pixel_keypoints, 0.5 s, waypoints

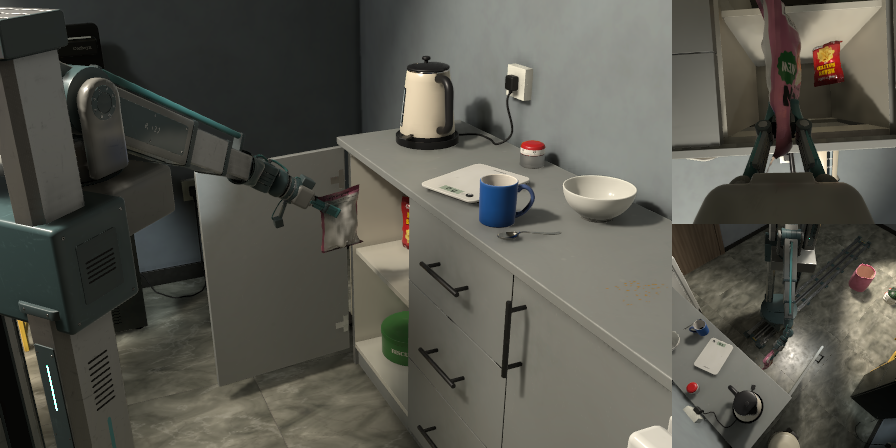R -9 -37 1963, 78 37 50, -37 -38 85, 11. Base. Camera 1004, -3 -92 -39

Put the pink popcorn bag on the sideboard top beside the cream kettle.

R457373466497405469494401466 B500500500
